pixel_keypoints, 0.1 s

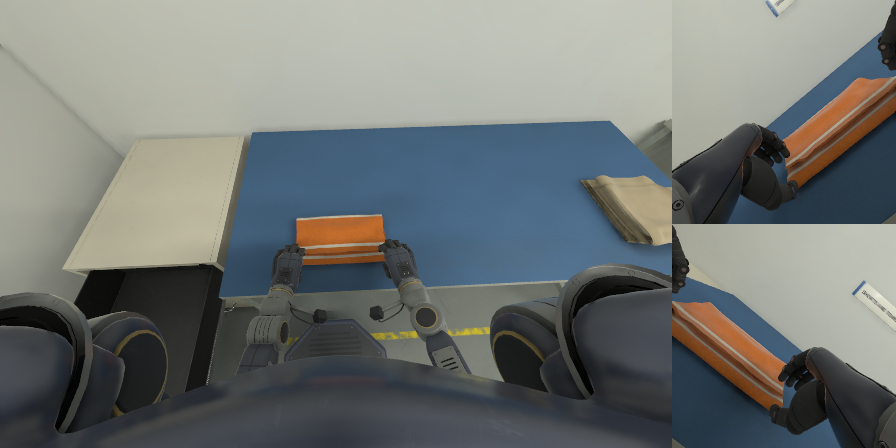R 146 103 682, -9 0 100, -16 -99 -1, 34, tips 15 22 124, 21 72 125, 4 72 125, -12 72 122, -28 74 109. L -107 114 674, 4 0 100, -8 100 0, 34, tips 14 -23 124, 21 -71 125, 4 -71 125, -12 -72 122, -28 -73 110. Base. Head -3 60. Camera 905, 0 -50 -87

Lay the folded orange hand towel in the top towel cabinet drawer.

R561557497548563497545532498t500500500i500500500m500500500r500500500l500500500 L454565497463570497464538498t500500500i500500500m500500500r500500500l500500500 B500500500
